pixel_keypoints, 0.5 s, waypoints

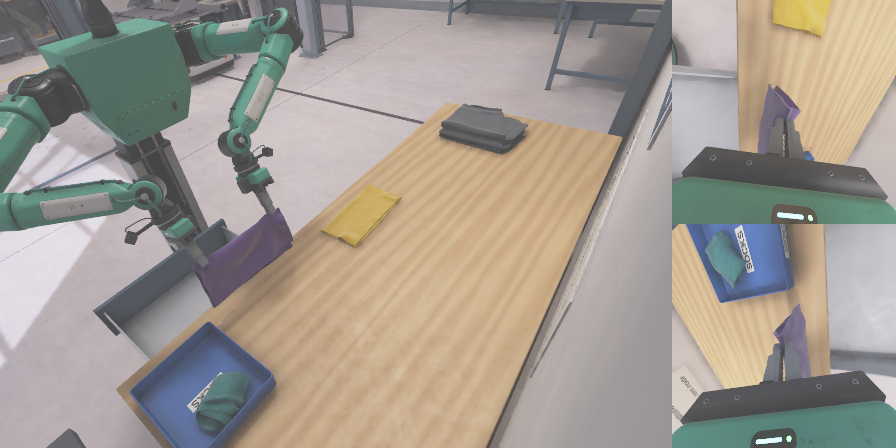R -339 94 927, 44 80 40, -65 -3 76, 5. L -189 -40 1053, 40 85 36, 65 2 -76, 3. Base. Camera 1646, -10 -74 -67

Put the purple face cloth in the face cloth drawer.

R297529549330583540328582534 L376453543399505537397505531 B500500500
